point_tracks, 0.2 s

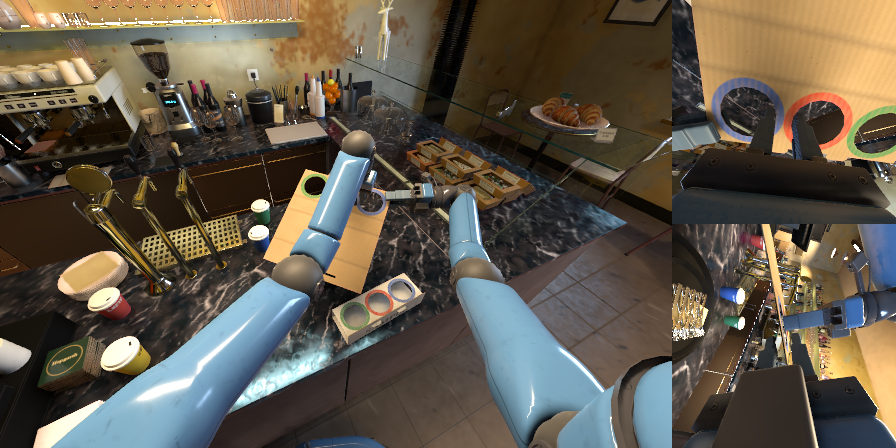R 164 -79 758, -100 2 6, -6 -38 -92, 23. L 65 -87 756, 6 39 92, -94 -30 19, 27. Base. Head -5 43. Camera 1716, 0 -73 -69
0: (426.5, 196.7, 0.751)
1: (386.5, 201.0, 0.778)
2: (388.4, 194.5, 0.738)
10: (356.5, 173.0, 0.645)
11: (348.6, 193.1, 0.760)
12: (363.0, 197.3, 0.751)
base: (0.000, 0.000, 0.000)
head: (-0.080, 0.759)

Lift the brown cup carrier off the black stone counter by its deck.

0: (426.6, 196.5, 0.751)
1: (387.1, 199.1, 0.767)
2: (388.0, 196.1, 0.749)
10: (356.5, 173.0, 0.645)
11: (349.3, 193.3, 0.759)
12: (362.3, 197.0, 0.751)
